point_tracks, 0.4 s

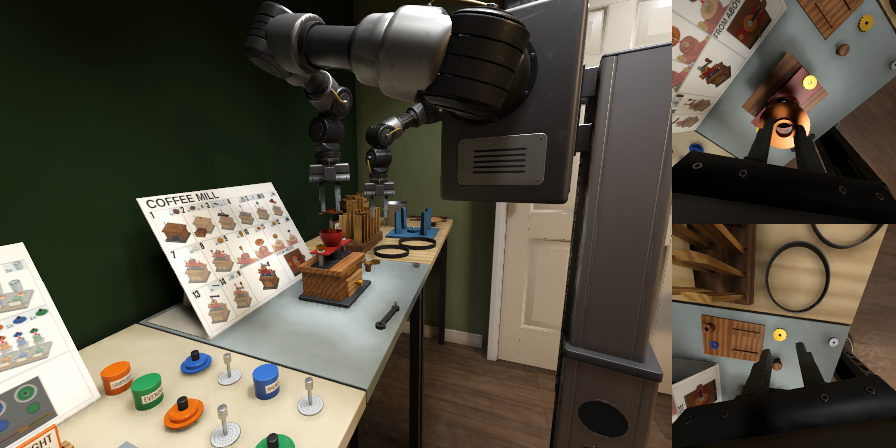R 163 -35 1151, 4 98 19, 100 -2 -8, 33. L -16 -46 865, 4 98 19, 100 -6 7, 29. Base. Camera 1227, -4 -98 -19
0: (377.9, 181.6, 1.128)
1: (371.1, 213.9, 1.153)
2: (385.4, 213.5, 1.149)
10: (327.3, 163.4, 0.842)
11: (338.0, 206.1, 0.867)
12: (320.8, 207.1, 0.863)
base: (0.000, 0.000, 0.000)

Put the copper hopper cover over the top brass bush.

0: (378.0, 181.6, 1.128)
1: (371.2, 213.9, 1.153)
2: (385.5, 213.5, 1.149)
10: (327.8, 172.0, 0.845)
11: (337.1, 214.4, 0.869)
12: (322.8, 215.3, 0.866)
